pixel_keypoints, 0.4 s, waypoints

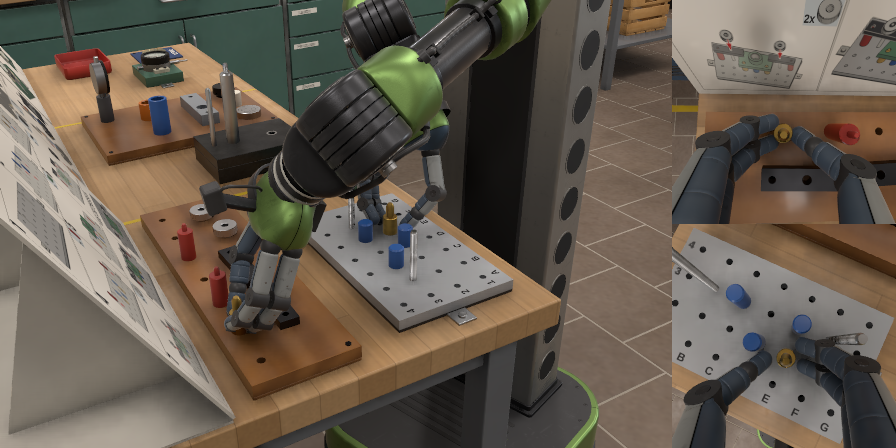R 70 -10 904, -20 97 16, -85 -25 46, 23, tips 0 -21 146, 12 19 147, -12 20 147. L -95 88 735, -37 88 29, -40 -43 81, 11, tips 0 15 146, 12 -13 147, -12 -12 147. Base. Camera 468, -3 -88 -48

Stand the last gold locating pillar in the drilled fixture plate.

R576315487569466488541456486t500501500i500500500m500500500 L446470501403620496409636508t500496498i500503499m500503499 B500500500
